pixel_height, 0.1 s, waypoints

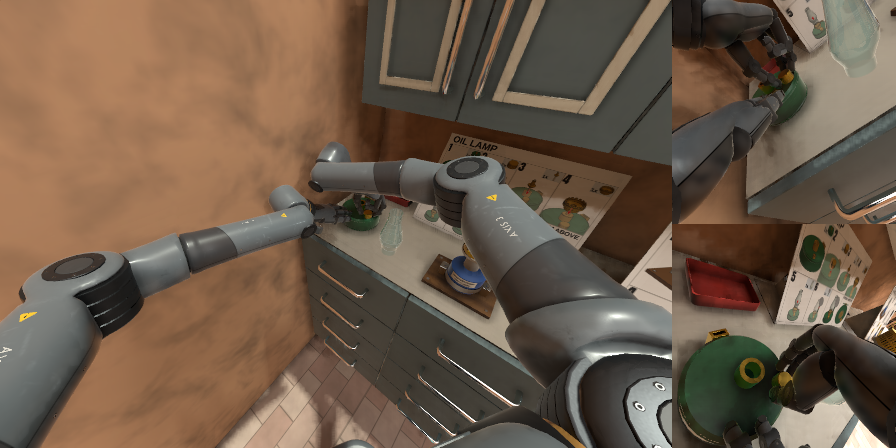R 104 463 598, 4 100 2, 100 -4 2, 24, tips 17 27 124, 25 66 125, 6 68 125, -13 42 58. L -25 507 536, 7 99 9, -62 11 -78, 29, tips 58 -103 74, 34 -144 95, 6 -153 101, -22 -144 97. Base. Head -16 41. Camera 533, 0 66 75, 100 0 0

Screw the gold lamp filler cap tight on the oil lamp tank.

R367210068500474500507t500495500i500504500m500505500r500499503 L326236014494499504485t500500500i500500501m499520517r500500499 B500500499
